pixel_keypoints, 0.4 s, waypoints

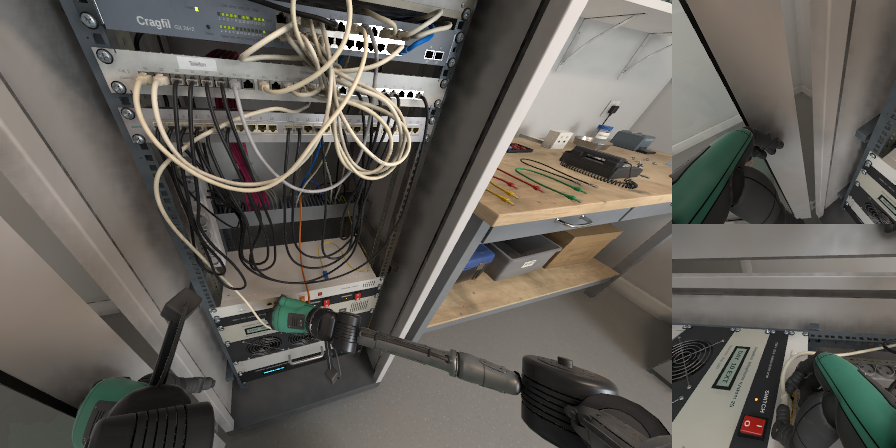R -140 230 605, -32 2 95, -95 -5 -32, 0, tips 17 36 107, 18 57 110, 6 45 62, -10 43 56, -22 42 51. L -248 234 323, -8 46 88, 100 1 9, 96, tips 15 12 123, 21 -106 124, 4 -106 125, -13 -107 122, -28 -104 102. Camera 1169, 9 -80 -60

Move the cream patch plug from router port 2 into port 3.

R453654502450625499446625504t502511494i503487492m500500500r500500500l500500499 L255771501
